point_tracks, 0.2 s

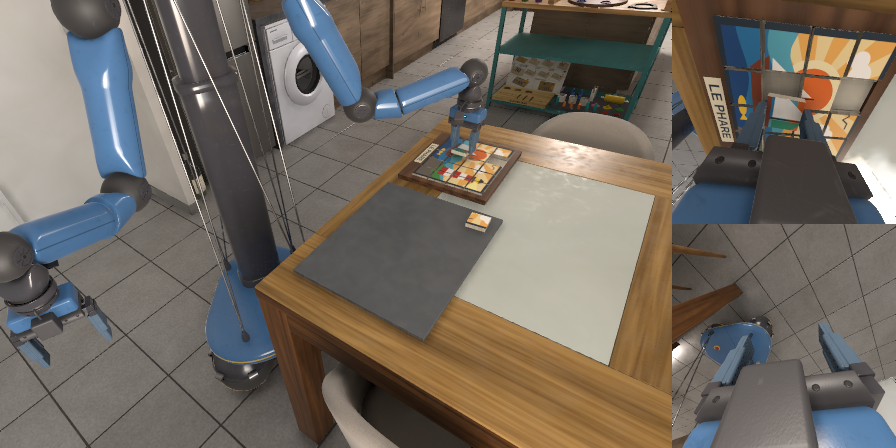R -474 219 731, 8 77 64, -87 37 -33, 94. L 393 -242 1240, 7 77 64, 74 38 -55, 49. Base. Camera 1452, -8 -77 -64
0: (38.7, 301.1, 0.654)
1: (108.0, 329.2, 0.749)
2: (40.0, 358.4, 0.712)
10: (467.5, 107.9, 1.164)
11: (472.6, 148.0, 1.221)
12: (452.1, 141.8, 1.260)
base: (0.000, 0.000, 0.000)

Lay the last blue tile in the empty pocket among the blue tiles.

0: (38.6, 301.3, 0.654)
1: (107.9, 329.3, 0.749)
2: (40.0, 358.5, 0.712)
10: (468.7, 106.8, 1.180)
11: (473.7, 145.7, 1.240)
12: (453.7, 140.8, 1.273)
